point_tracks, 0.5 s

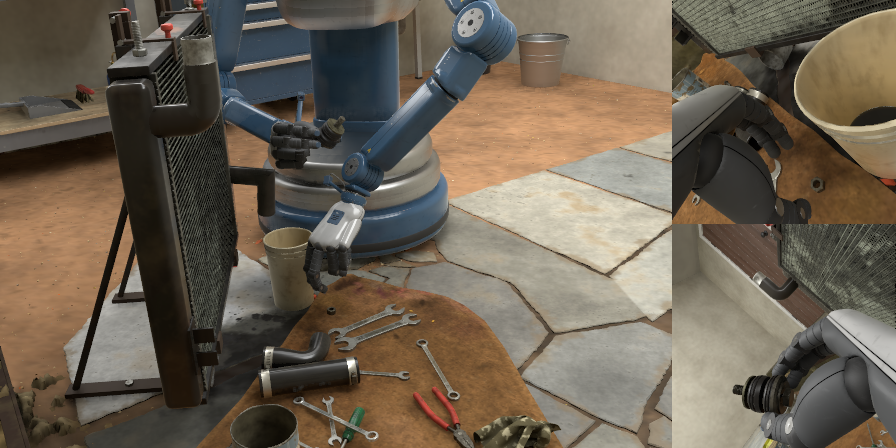R -28 -192 1574, 73 16 -67, -69 10 -72, 44, tips 22 34 177, 34 99 177, 9 98 177, -14 61 79, -31 59 72. L -13 134 1762, 6 91 42, 63 -36 69, 68, tips 21 -21 177, 33 -110 178, 9 -110 178, -14 -57 93, -31 -55 85. Camera 942, -6 -91 -40
0: (286.3, 133.6, 1.655)
1: (332.1, 137.5, 1.597)
2: (312.4, 137.7, 1.551)
3: (0.022, 0.034, 0.177)
4: (0.034, 0.099, 0.177)
5: (0.009, 0.098, 0.177)
6: (-0.014, 0.061, 0.079)
7: (-0.031, 0.059, 0.072)
10: (326.6, 233.4, 1.712)
11: (340.7, 269.2, 1.792)
12: (318.5, 283.5, 1.732)
13: (0.021, -0.021, 0.177)
14: (0.033, -0.110, 0.178)
15: (0.009, -0.110, 0.178)
16: (-0.014, -0.057, 0.093)
17: (-0.031, -0.055, 0.085)

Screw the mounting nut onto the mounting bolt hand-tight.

0: (286.4, 133.4, 1.654)
1: (330.0, 137.3, 1.592)
2: (314.9, 137.5, 1.557)
3: (0.027, 0.075, 0.164)
4: (0.030, 0.076, 0.171)
5: (0.009, 0.080, 0.171)
7: (-0.030, 0.059, 0.073)
10: (327.1, 243.1, 1.725)
11: (339.5, 279.8, 1.799)
12: (320.5, 291.9, 1.748)
13: (0.021, -0.027, 0.176)
14: (0.033, -0.105, 0.178)
15: (0.009, -0.105, 0.177)
17: (-0.030, -0.055, 0.085)
